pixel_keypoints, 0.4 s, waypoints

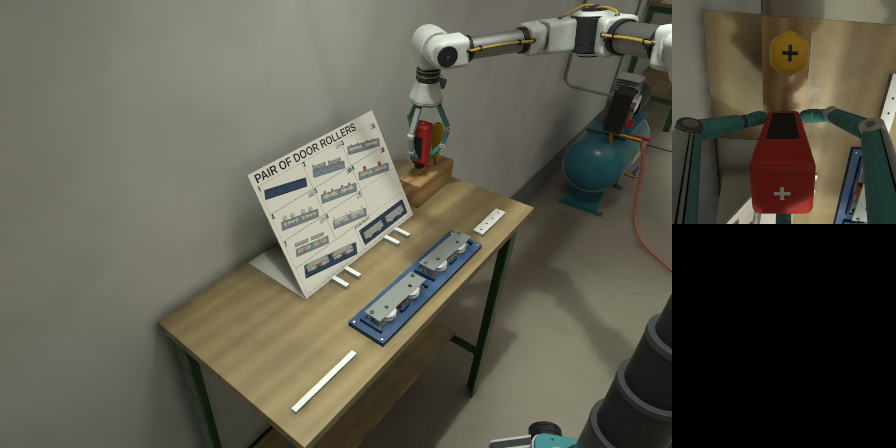R 231 -193 1367, 2 81 59, 39 54 -75, 43, tips 0 -29 199, 26 13 199, -23 13 199. Base. Camera 801, -1 -80 -60

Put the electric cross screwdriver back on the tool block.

R587330499577384502590400497t500497500i503501500m497502500 B500500500
